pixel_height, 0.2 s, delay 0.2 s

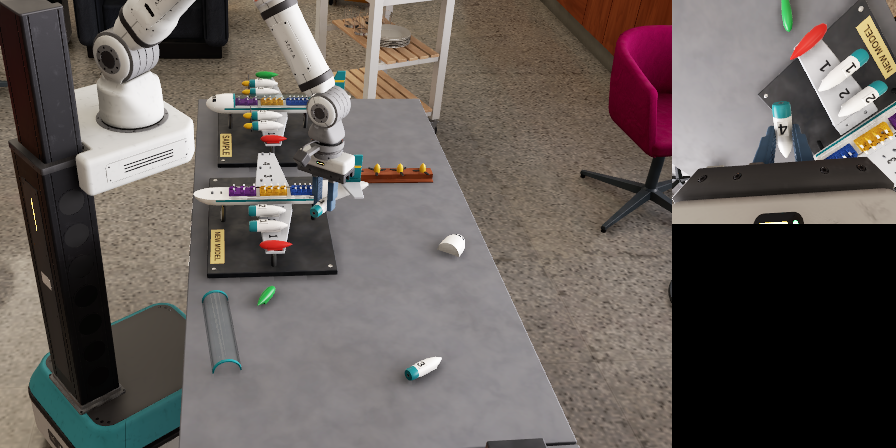R 22 928 1475, 1 100 -1, -87 1 49, 22. Base. Camera 1073, 3 55 83, 100 -5 0

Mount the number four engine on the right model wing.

R296173147501560501478 B500500500
